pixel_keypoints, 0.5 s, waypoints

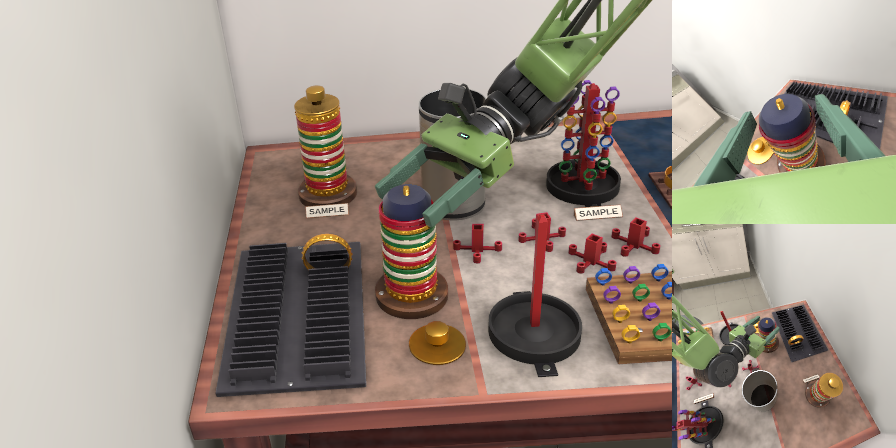R 89 -27 926, -73 62 -28, -61 -40 68, 80. Base. Camera 1515, -10 -82 -57

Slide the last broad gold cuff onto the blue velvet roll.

R620316463590443478533397471 B500500500
